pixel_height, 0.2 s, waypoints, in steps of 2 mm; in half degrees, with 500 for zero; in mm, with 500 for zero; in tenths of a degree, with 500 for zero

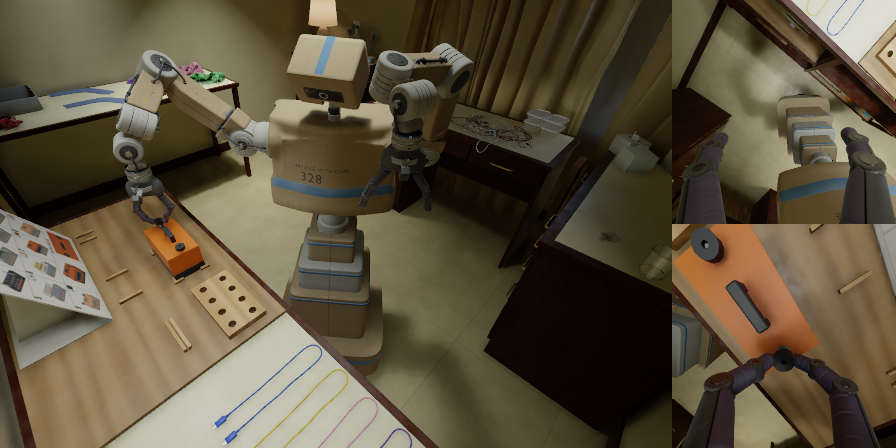R -520 627 768, 0 100 0, -99 0 -17, 19, tips 0 -18 146, 0 17 146. L 147 443 614, 0 100 0, -100 0 9, 126, tips 0 75 146, 0 -74 147. Base. Camera 1556, 1 64 77, 100 -2 0

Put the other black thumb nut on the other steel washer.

R158220462500500500486t500512495i500484494 L395203557500500500500 B500500500
